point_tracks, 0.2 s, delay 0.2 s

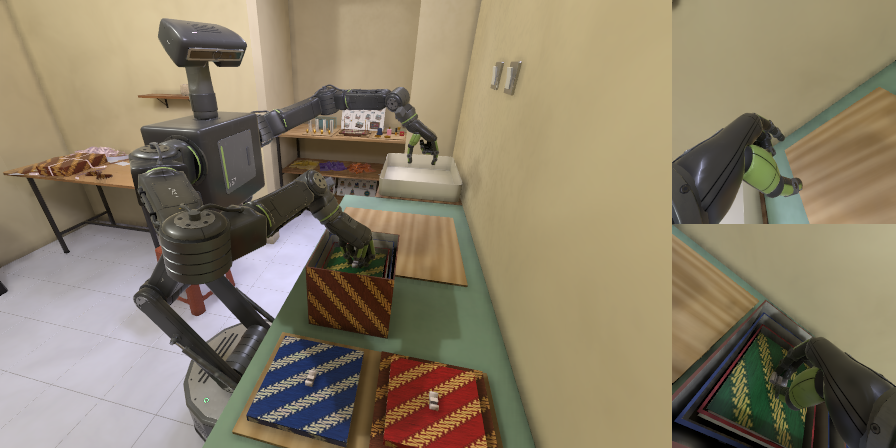R 49 92 757, 2 87 49, 97 10 -21, 13, tips 15 33 124, 23 61 126, 6 61 126, -9 41 58, -21 37 54. L 302 -223 1057, 0 88 47, -97 -11 22, 43, tips 15 -7 125, 15 -86 126, 6 -44 75, -10 -40 66, -21 -39 60. Base. Camera 581, 0 -88 -47
0: (355.1, 217.5, 0.697)
1: (348.2, 258.6, 0.760)
2: (361.1, 260.2, 0.753)
3: (0.015, 0.033, 0.124)
4: (0.023, 0.061, 0.126)
5: (0.006, 0.061, 0.126)
6: (-0.009, 0.041, 0.058)
7: (-0.021, 0.037, 0.054)
10: (425.8, 124.1, 1.000)
11: (411.9, 158.9, 1.064)
12: (430.3, 160.1, 1.050)
13: (0.015, -0.007, 0.125)
14: (0.015, -0.086, 0.126)
15: (0.006, -0.044, 0.075)
16: (-0.010, -0.040, 0.066)
17: (-0.021, -0.039, 0.060)
base: (0.000, 0.000, 0.000)

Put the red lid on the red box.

0: (355.8, 204.1, 0.681)
1: (347.3, 247.1, 0.745)
2: (363.4, 248.9, 0.736)
3: (0.015, 0.030, 0.124)
4: (0.023, 0.065, 0.126)
5: (0.006, 0.065, 0.126)
6: (-0.009, 0.041, 0.062)
7: (-0.021, 0.038, 0.057)
16: (-0.010, -0.040, 0.067)
